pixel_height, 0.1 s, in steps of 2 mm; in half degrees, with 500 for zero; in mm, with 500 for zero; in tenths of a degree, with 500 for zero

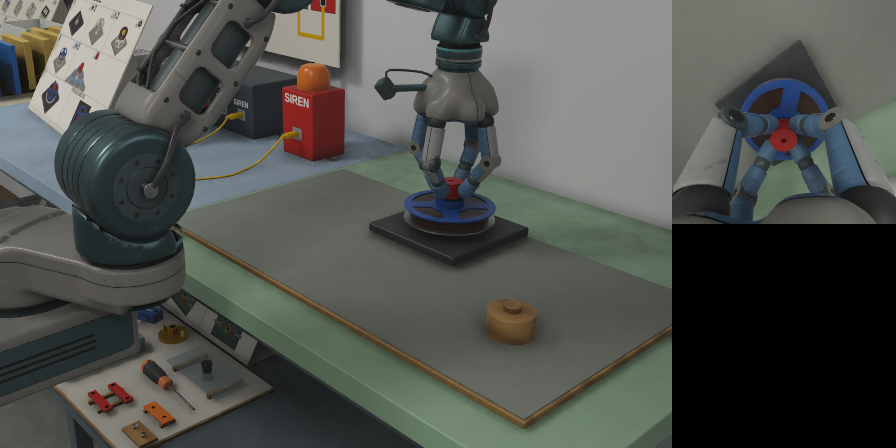R 160 370 1048, 0 100 0, 62 0 78, 25, tips 0 -22 156, 21 0 157, 0 22 157, -22 0 157. Base. Camera 1308, 0 38 92, 100 0 0

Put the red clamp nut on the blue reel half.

R451182469500561500485t500513494i478500489m500479490r521500490 B500500500
